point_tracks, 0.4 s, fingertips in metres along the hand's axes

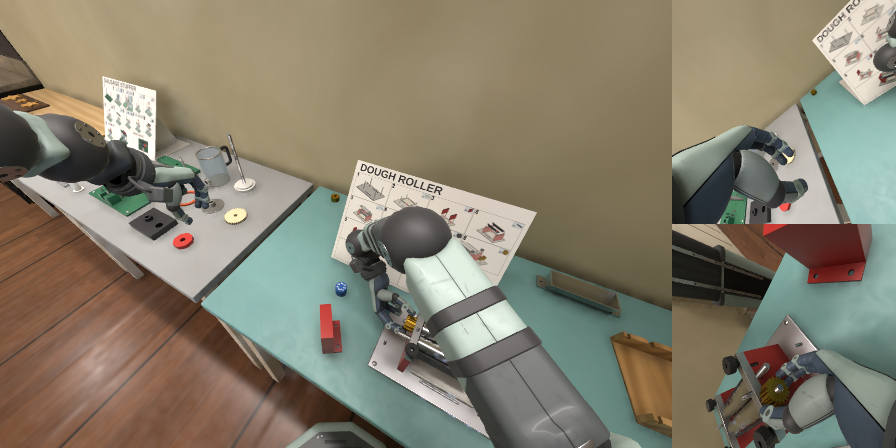R 156 212 544, 72 43 -54, -22 89 41, 36, tips 13 16 104, 20 65 105, 4 64 105, -8 35 50. L -262 -24 456, 0 70 72, -17 71 -69, 30, tips 13 -18 104, 20 -60 105, 5 -60 105, -8 -34 55. Base. Camera 1480, 0 -70 -72
0: (363.1, 288.0, 0.609)
1: (410.1, 309.7, 0.532)
2: (401.5, 328.2, 0.555)
3 thumb: (0.013, 0.016, 0.104)
4 index: (0.020, 0.065, 0.105)
5 middle: (0.004, 0.064, 0.105)
6 ring: (-0.008, 0.035, 0.050)
10: (160.4, 151.0, 0.370)
11: (185.4, 219.1, 0.439)
12: (200.6, 201.1, 0.473)
13 thumb: (0.013, -0.018, 0.104)
14 index: (0.020, -0.060, 0.105)
15 middle: (0.005, -0.060, 0.105)
16 ring: (-0.008, -0.034, 0.055)
base: (0.000, 0.000, 0.000)

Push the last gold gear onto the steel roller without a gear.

0: (361.3, 286.9, 0.611)
1: (407.9, 308.4, 0.535)
2: (399.5, 326.8, 0.558)
3 thumb: (0.012, 0.015, 0.104)
5 middle: (0.005, 0.063, 0.105)
6 ring: (-0.008, 0.034, 0.055)
10: (160.5, 150.9, 0.370)
11: (185.4, 219.1, 0.439)
12: (200.6, 201.1, 0.473)
16 ring: (-0.008, -0.033, 0.055)
